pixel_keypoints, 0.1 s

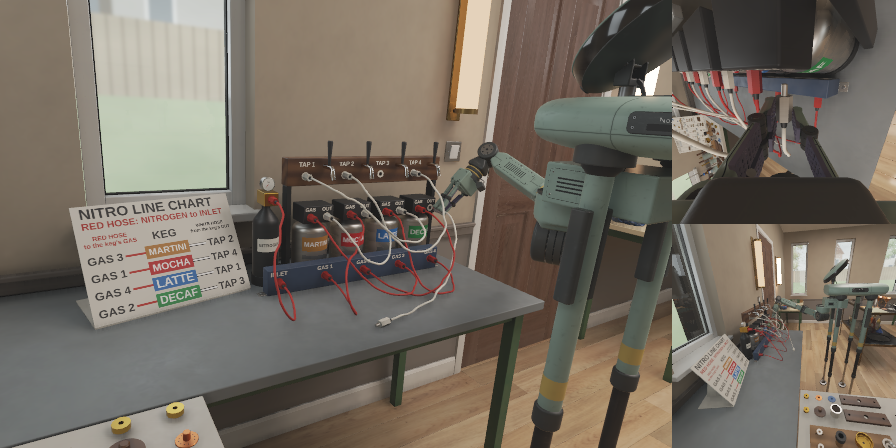R 370 -55 1515, -66 75 0, 63 56 54, 19. Base. Camera 1271, 5 -97 -25

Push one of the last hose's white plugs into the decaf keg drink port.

R626436504602472507605478500 B500500500
